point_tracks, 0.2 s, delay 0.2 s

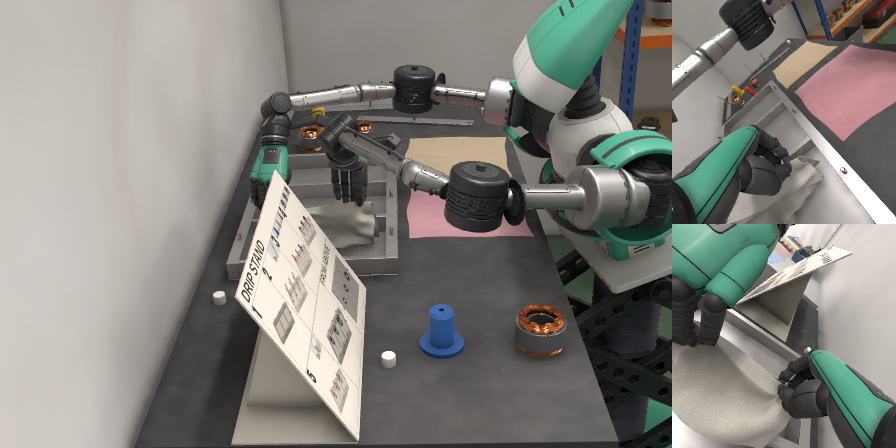R -114 -29 1711, 7 88 46, -14 47 -87, 0, tips 18 54 119, 22 62 127, 4 51 123, -12 51 122, -28 53 109. L 47 -45 1679, 7 88 46, -14 47 -87, 0, tips 17 -50 120, 21 -61 126, 4 -50 123, -13 -51 122, -28 -53 109. Base. Camera 845, -7 -88 -46
0: (275.2, 157.4, 1.656)
1: (282.1, 207.3, 1.720)
2: (280.2, 211.6, 1.703)
3: (0.018, 0.054, 0.119)
4: (0.022, 0.062, 0.127)
5: (0.004, 0.051, 0.123)
6: (-0.012, 0.051, 0.122)
7: (-0.028, 0.053, 0.109)
10: (354.3, 148.0, 1.623)
11: (357.2, 203.5, 1.670)
12: (358.3, 199.3, 1.687)
13: (0.017, -0.050, 0.120)
14: (0.021, -0.061, 0.126)
15: (0.004, -0.050, 0.123)
16: (-0.013, -0.051, 0.122)
17: (-0.028, -0.053, 0.109)
base: (0.000, 0.000, 0.000)

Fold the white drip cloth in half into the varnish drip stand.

0: (272.7, 163.9, 1.643)
1: (279.4, 214.0, 1.707)
2: (277.7, 218.3, 1.690)
3: (0.021, 0.080, 0.100)
4: (0.020, 0.032, 0.113)
5: (0.005, 0.044, 0.119)
10: (353.4, 156.0, 1.615)
11: (356.4, 211.5, 1.662)
12: (357.3, 207.2, 1.679)
13: (0.022, -0.081, 0.099)
14: (0.020, -0.032, 0.113)
15: (0.005, -0.043, 0.119)
16: (-0.013, -0.052, 0.122)
